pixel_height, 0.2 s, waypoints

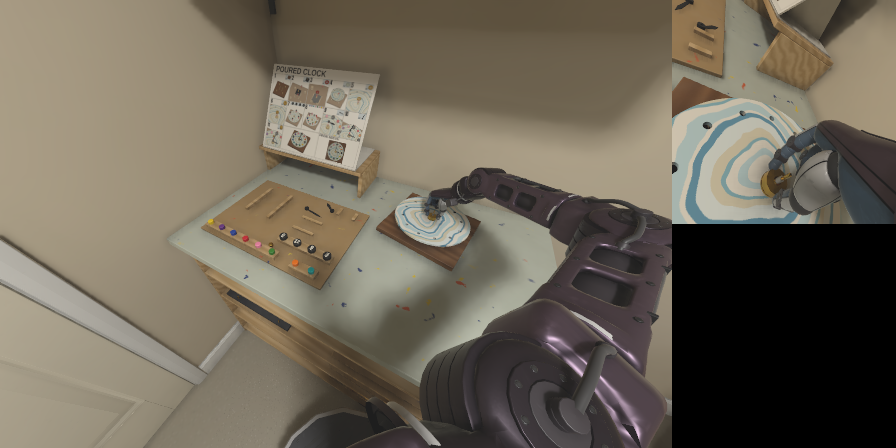R 307 469 535, 0 100 -1, -36 0 93, 6, tips 3 26 105, 23 51 106, 6 38 58, -9 35 52, -18 34 47. Base. Head -34 44. Camera 530, 0 69 72, 100 0 0

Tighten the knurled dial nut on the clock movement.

R432214060500500500494t512511496i494490496m500500499r500500500l500500500 B500500500
